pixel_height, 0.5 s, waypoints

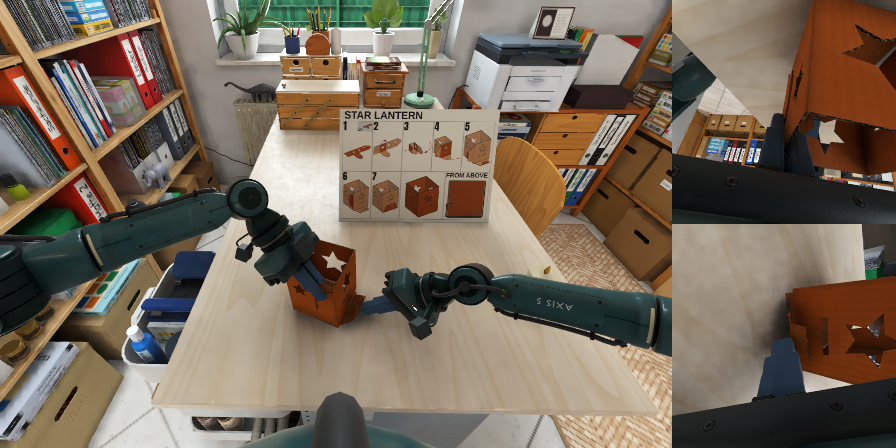R 66 523 344, -74 64 20, -62 -77 17, 0. L -28 445 327, 57 77 -28, 44 1 90, 3. Base. Camera 550, 0 66 76, 100 0 0

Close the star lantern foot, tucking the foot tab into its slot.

R360303031500500500500 L320291105500501499497 B500500500
